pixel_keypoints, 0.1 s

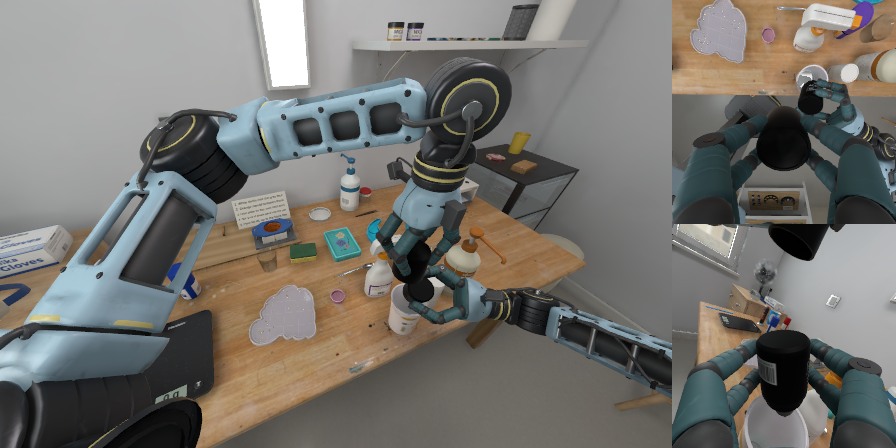R 175 142 479, -98 -14 17, 19 -90 38, 46, tips 18 -32 131, 19 31 131, -19 31 131, -19 -31 131. L 122 50 359, 0 77 64, 93 -24 29, 32, tips 19 24 130, 19 -24 131, -19 -25 130, -19 25 131. Base. Head 23 39. Camera 619, 0 -78 -63

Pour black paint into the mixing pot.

R641613505580614506581580505t500506500i500492499m500493499r500510499 L594448499584540494565550506t499477492i503537481m503538480r503462481 B500500500 E500500
